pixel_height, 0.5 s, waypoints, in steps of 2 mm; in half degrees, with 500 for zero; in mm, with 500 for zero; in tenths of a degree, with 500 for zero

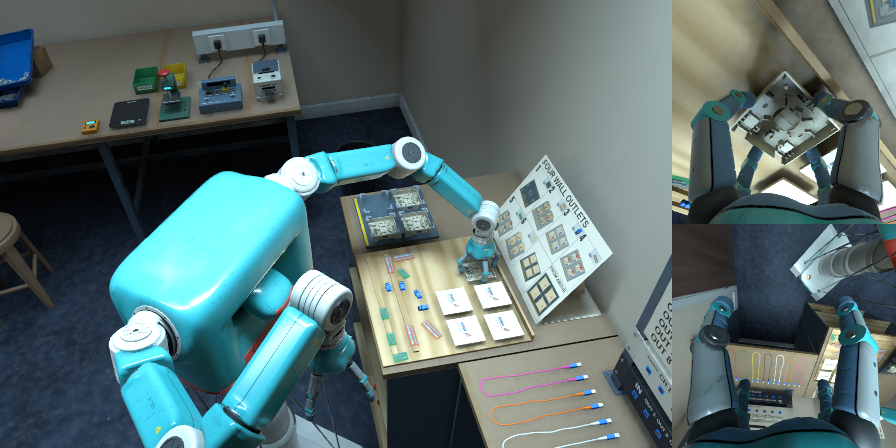R -64 856 517, 0 100 0, 47 0 88, 126, tips 0 -73 123, 72 0 123, 0 72 123, -72 0 123. L 345 1318 1159, 0 100 1, 99 0 16, 81, tips 0 48 123, 47 0 123, 0 -46 123, -47 0 123. Base. Camera 2170, -5 69 72, 100 7 0

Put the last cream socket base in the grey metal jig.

R330378657 L467250447500500500485t500486499i478500496m500521496r522500496 B500500500
